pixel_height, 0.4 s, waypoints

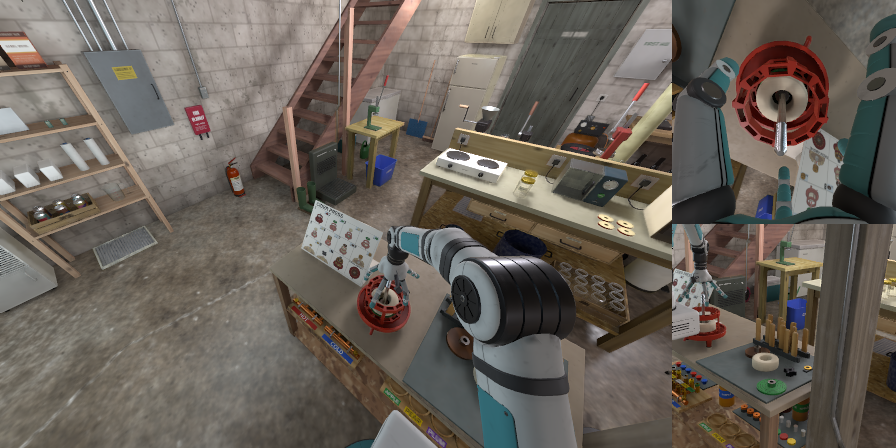R 200 730 489, 0 100 0, -54 0 84, 156, tips 0 -86 147, 112 -37 129, 50 69 147, -51 70 147, -111 -36 131. Base. Camera 954, 0 66 75, 100 0 0

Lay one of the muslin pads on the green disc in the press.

R388284245500448500499t500499500i500500500m500500500r500500500l498499499 B500500500
